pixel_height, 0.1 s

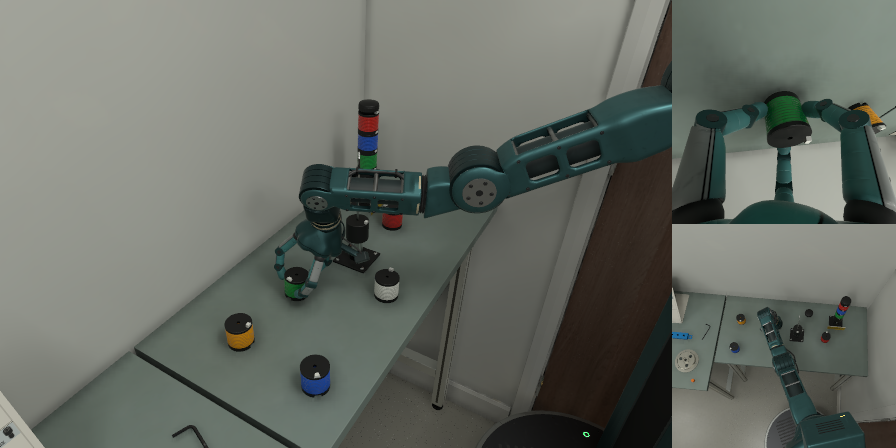R -83 681 791, -42 90 -9, -65 -37 -66, 46, tips 0 -31 152, 28 16 152, -26 15 151. Camera 718, 0 56 83, 100 1 0

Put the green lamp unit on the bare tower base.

R296271061500500500485t500513495i484490493m515492494
